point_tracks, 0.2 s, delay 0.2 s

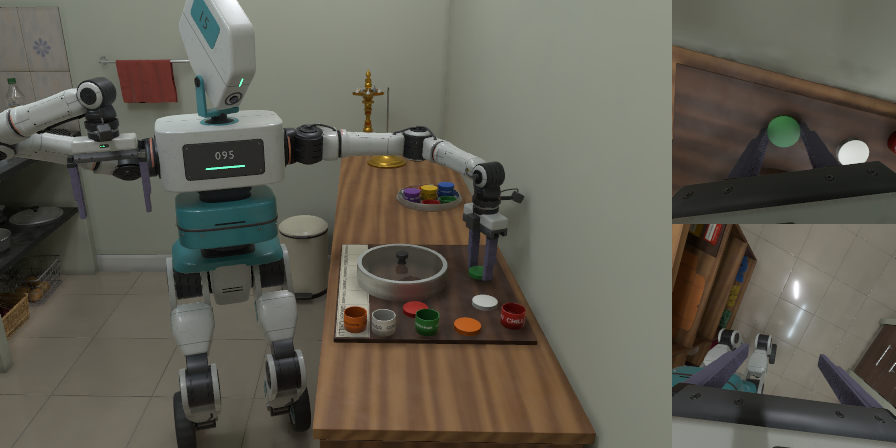R -495 -34 1324, 1 92 38, -96 11 -24, 128. L 375 120 1528, 1 93 38, 34 35 -87, 58. Base. Camera 1491, -1 -92 -38
0: (106.6, 156.5, 1.278)
1: (149.4, 204.5, 1.342)
2: (80.2, 211.5, 1.306)
10: (482.9, 226.4, 1.483)
11: (487.6, 275.4, 1.494)
12: (470.9, 262.8, 1.562)
base: (0.000, 0.000, 0.000)

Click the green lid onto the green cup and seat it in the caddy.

0: (106.4, 156.5, 1.278)
1: (149.2, 204.5, 1.342)
2: (80.0, 211.6, 1.306)
10: (476.1, 215.8, 1.418)
11: (479.8, 266.2, 1.434)
12: (464.8, 255.0, 1.493)
